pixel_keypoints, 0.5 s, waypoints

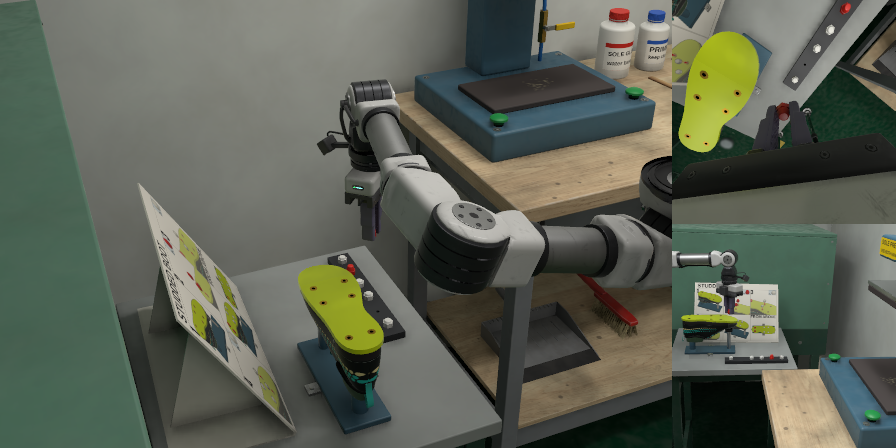R 58 9 1368, 3 86 52, 38 -49 79, 15. Base. Camera 1717, -3 -86 -51

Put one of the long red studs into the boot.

R521461428526567436517558426 B500500500
